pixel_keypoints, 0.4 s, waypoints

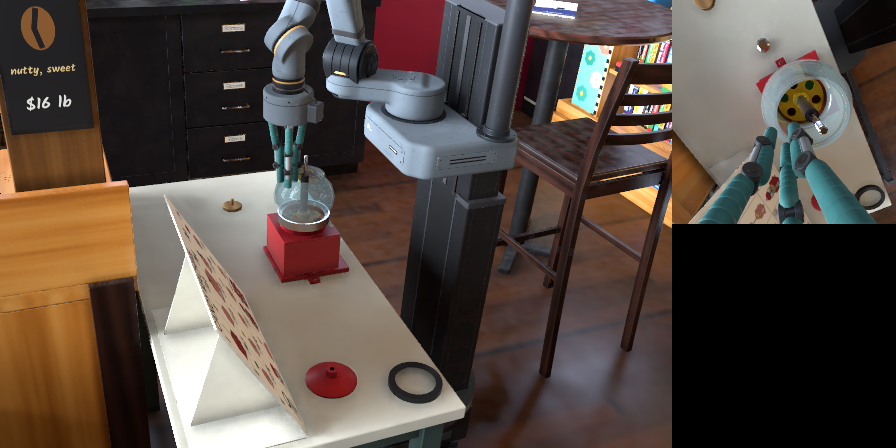R -102 -97 1533, -4 86 52, 81 -28 52, 18. Camera 920, 6 -86 -50

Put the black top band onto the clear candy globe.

R455336485443420483464412488
